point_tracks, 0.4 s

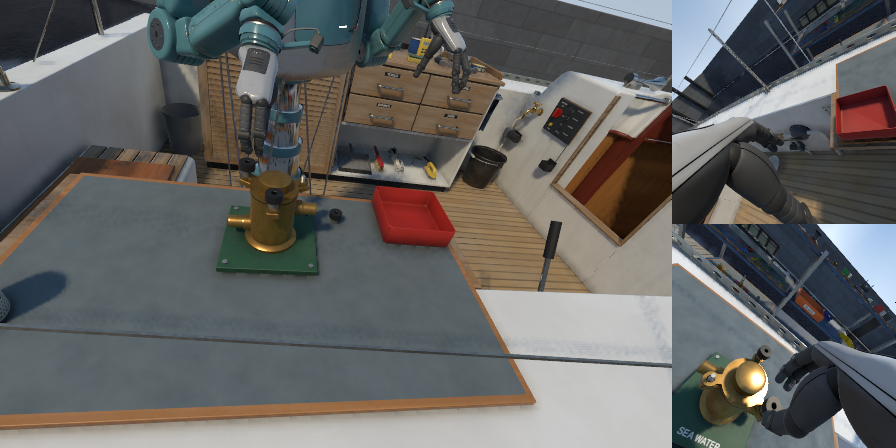R -132 -141 531, -19 75 63, -6 63 -77, 38, tips 15 20 124, 24 74 125, 6 73 125. L 258 -369 804, -19 75 63, -73 -54 43, 96, tips 15 12 123, 21 -106 124, 4 -106 125. Base. Camera 464, 19 -75 -63
0: (259.3, 63.8, 0.455)
1: (261.1, 132.7, 0.553)
2: (252.5, 147.4, 0.508)
3: (0.015, 0.020, 0.124)
4: (0.024, 0.074, 0.125)
5: (0.006, 0.073, 0.125)
10: (455.4, 25.9, 0.729)
11: (416.4, 72.2, 0.829)
12: (455.5, 87.5, 0.780)
13: (0.015, 0.012, 0.123)
14: (0.021, -0.106, 0.124)
15: (0.004, -0.106, 0.125)
base: (0.000, 0.000, 0.000)

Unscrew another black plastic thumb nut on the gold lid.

0: (247.7, 67.1, 0.452)
1: (252.4, 136.1, 0.550)
2: (240.1, 150.6, 0.505)
4: (0.024, 0.073, 0.125)
10: (455.4, 25.9, 0.729)
11: (416.5, 72.2, 0.829)
12: (455.5, 87.5, 0.780)
